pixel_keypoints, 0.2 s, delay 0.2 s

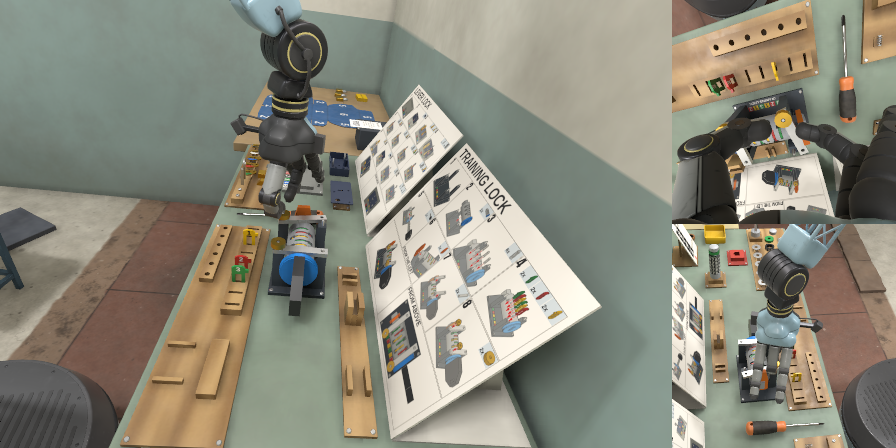R -99 -37 717, -13 83 54, 27 -49 82, 29, tips 0 -27 158, 30 125 157, 0 25 160, -30 124 157. Camera 487, 12 -83 -54

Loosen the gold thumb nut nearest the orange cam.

R450389506443484509451468502t500500500i500499500m500500500r500500499
